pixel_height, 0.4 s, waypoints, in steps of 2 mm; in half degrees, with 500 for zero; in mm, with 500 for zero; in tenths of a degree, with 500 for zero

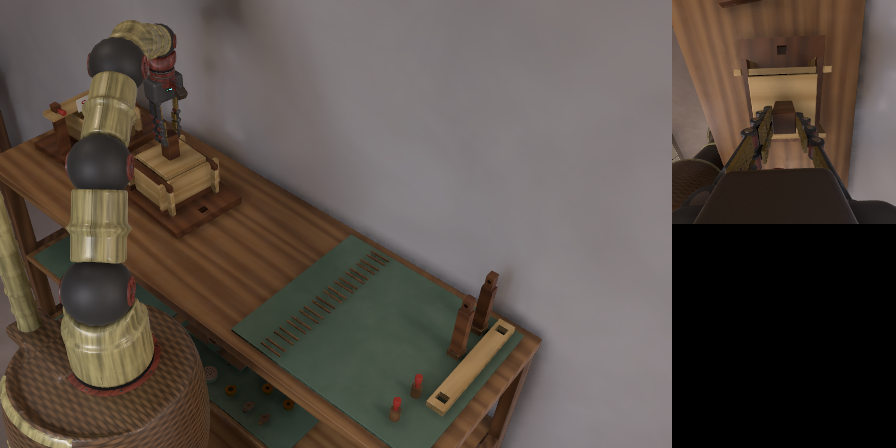R -394 1150 1657, -1 100 0, 69 1 72, 35. Base. Camera 2161, 3 66 75, 100 -5 0

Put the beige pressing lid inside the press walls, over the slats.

R168136500500500500490
